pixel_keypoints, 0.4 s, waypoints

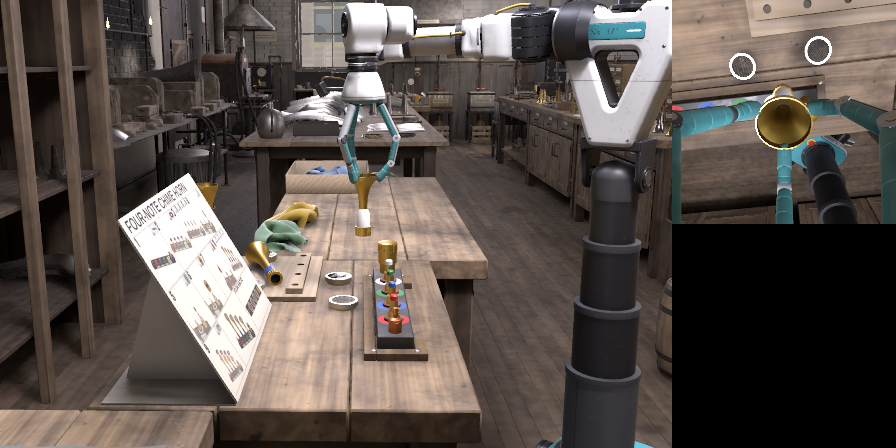R 55 -96 1471, 2 97 23, 62 -19 76, 49, tips 0 -32 199, 28 15 199, -26 15 199. Base. Camera 471, -1 -98 -22

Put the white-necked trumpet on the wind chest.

R553362488550457489556449488t500520495i475482491m526484491 B500500500
